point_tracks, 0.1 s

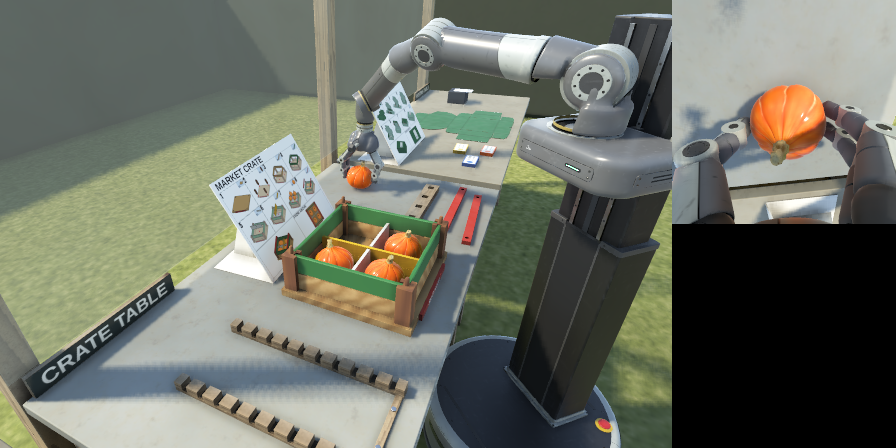R 100 -193 1558, -2 84 54, -83 -31 46, 91, tips 0 -54 177, 30 56 178, 0 60 178, -30 125 157. Base. Camera 677, -2 -86 -51
0: (362.8, 143.2, 1.493)
1: (373.8, 176.5, 1.533)
2: (348.9, 169.1, 1.583)
3: (0.000, -0.054, 0.177)
4: (0.030, 0.056, 0.178)
5: (0.000, 0.060, 0.178)
6: (-0.030, 0.125, 0.157)
base: (0.000, 0.000, 0.000)

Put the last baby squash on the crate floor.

0: (363.1, 140.7, 1.487)
1: (372.3, 173.7, 1.531)
2: (350.7, 167.3, 1.575)
3: (0.000, -0.036, 0.175)
4: (0.030, 0.045, 0.178)
5: (0.000, 0.048, 0.178)
6: (-0.030, 0.124, 0.157)
